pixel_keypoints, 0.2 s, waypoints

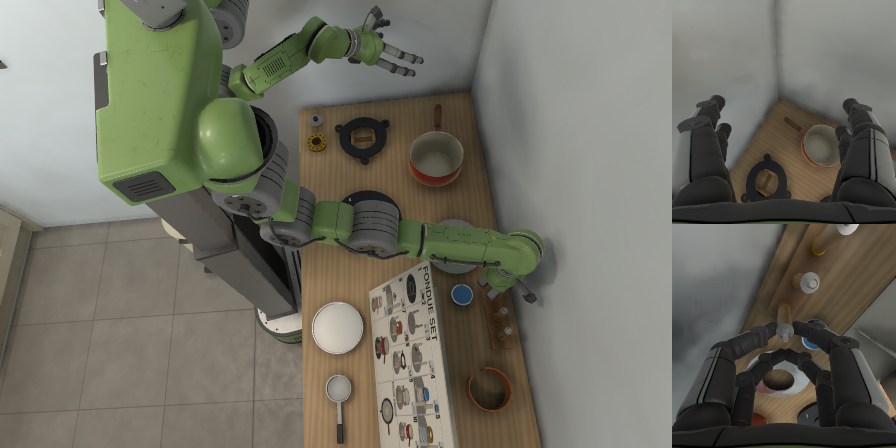R 409 155 1159, 12 39 91, -83 55 -13, 11, tips 18 -12 145, 18 15 145, -18 5 145, -18 -4 146. L 154 -439 1126, 78 -18 61, 48 78 -39, 126, tips 18 74 147, 18 -74 147, -18 -74 147, -18 74 147. Base. Camera 2040, -11 -39 -91

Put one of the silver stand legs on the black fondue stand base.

R665551493657569493651577494t500528483i500460473m500462470r500540468 L525231500577264500545209500i500500500
